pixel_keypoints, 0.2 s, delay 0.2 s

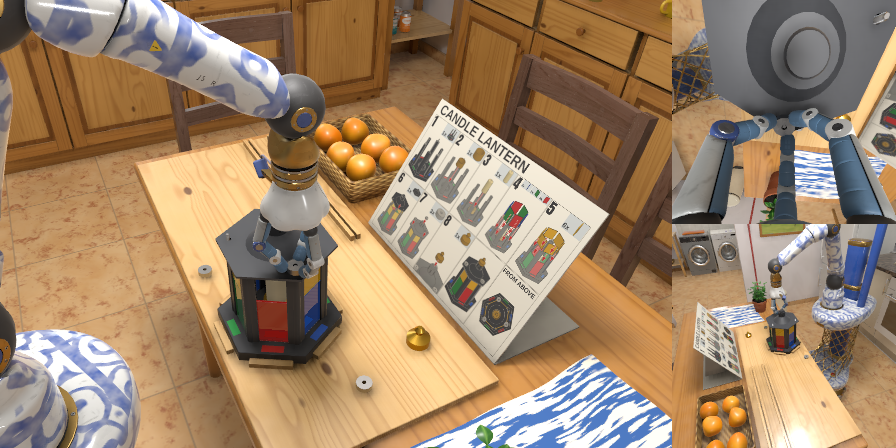R -59 57 838, -4 78 63, 100 -2 9, 19, tips 0 -18 146, 17 5 146, -12 12 145. Base. Camera 763, 3 -79 -61

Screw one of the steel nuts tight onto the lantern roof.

R458457501450557503467557499t500515493i477498489m510482491 B500500500
